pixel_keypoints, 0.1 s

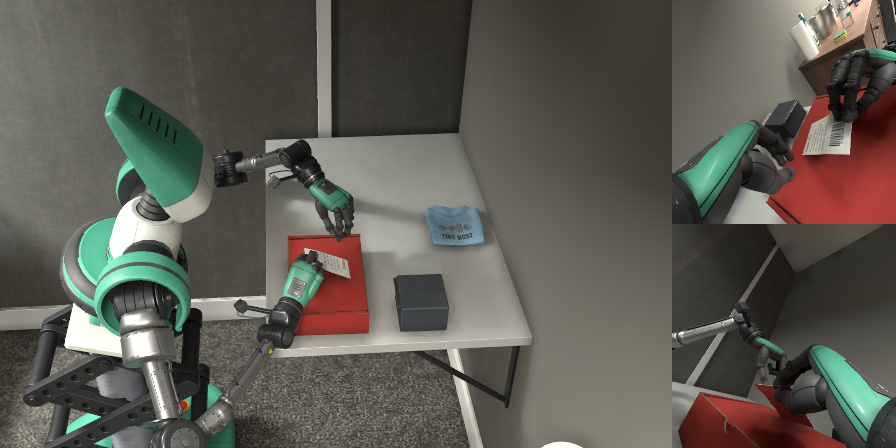R -62 89 1961, 28 -32 91, 29 -87 -39, 0, tips 15 41 124, 24 51 125, 7 52 125, -10 43 56, -22 42 51. L 3 25 2039, 19 87 45, -72 -19 66, 6, tips 15 -36 124, 23 -57 126, 6 -57 125, -9 -40 66, -21 -39 60. Base. Camera 1381, 0 -79 -61

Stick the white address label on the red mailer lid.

R457583500472561501474550501t502515493i498491496m498491495r500499500l501499501 L492452498499515498504518500t500500500i500500500m500500500r500500500l500500500 B500500500
